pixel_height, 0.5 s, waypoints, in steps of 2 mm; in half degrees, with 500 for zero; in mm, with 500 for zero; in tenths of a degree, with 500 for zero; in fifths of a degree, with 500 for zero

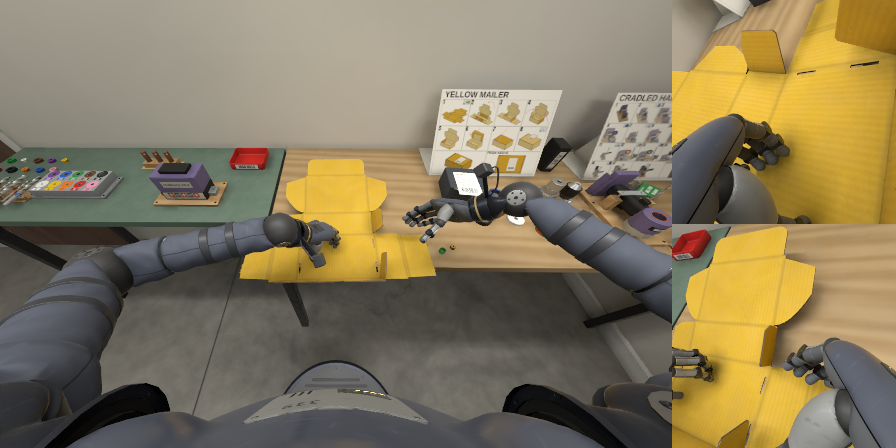R 212 474 359, -75 57 -34, -11 39 91, 92, tips 15 -6 124, 21 100 125, 4 101 125, -12 99 121, -28 99 105. L -34 577 347, 0 100 1, -71 0 -70, 61, tips 14 -9 124, 21 -85 125, 4 -84 125, -13 -85 122, -27 -84 111. Base. Head 0 52. Camera 1454, 0 79 62, 100 0 0

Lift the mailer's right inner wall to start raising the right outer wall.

R430242478557460488484t500510501i500491500m500493500r500493500l500494502 L323253433497501502501t501497500i500500500m500498501r500500500l499497499 B500500500
